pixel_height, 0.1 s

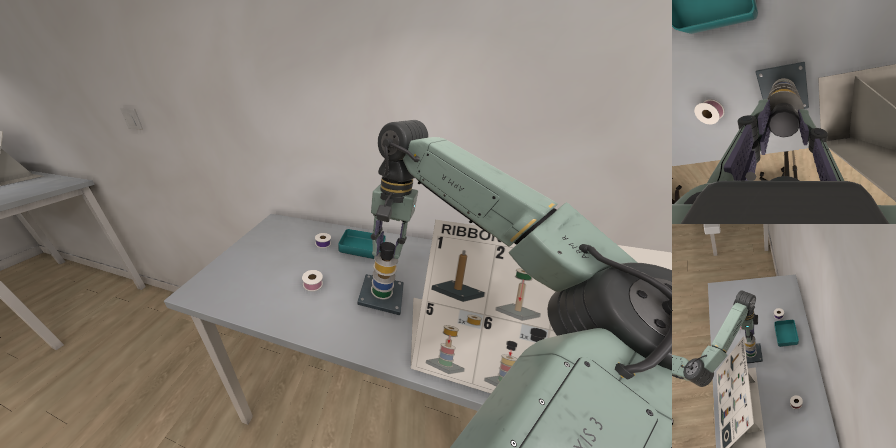R 124 325 446, 0 100 0, 88 0 -47, 35. Base. Camera 483, 0 50 87, 100 0 0

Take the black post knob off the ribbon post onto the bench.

R387246161499449500489
